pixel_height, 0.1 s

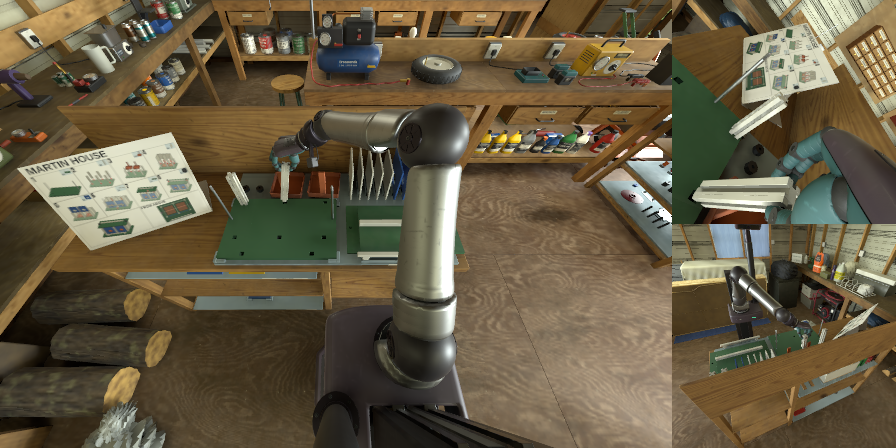R -176 535 596, -20 95 22, -98 -20 0, 20, tips 15 28 124, 23 62 125, 7 63 125, -10 43 56, -22 42 51. Base. Head 0 56. Camera 724, 0 83 56, 100 0 0

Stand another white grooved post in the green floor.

R284167185500500500485t502518495i499491497m499490496r500499501l500500500
